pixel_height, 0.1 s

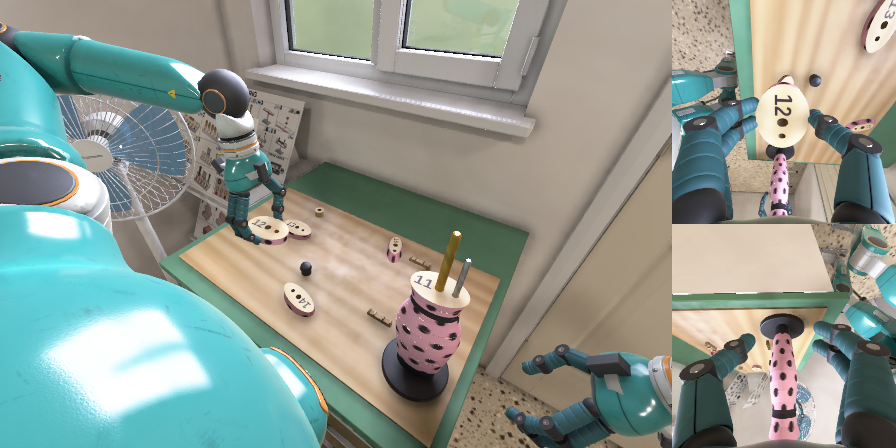R 261 442 177, -46 83 31, -56 0 -83, 64, tips 0 -41 145, 12 40 147, -12 40 147. L -139 362 449, 12 99 -7, 55 -1 84, 52, tips 0 34 145, 12 -34 147, -12 -36 146. Base. Camera 564, -1 63 78, 100 1 0

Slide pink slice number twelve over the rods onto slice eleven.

R528392122500500500501m500500500 L283219237500501499485t500490498i500507499m500508499 B500500500
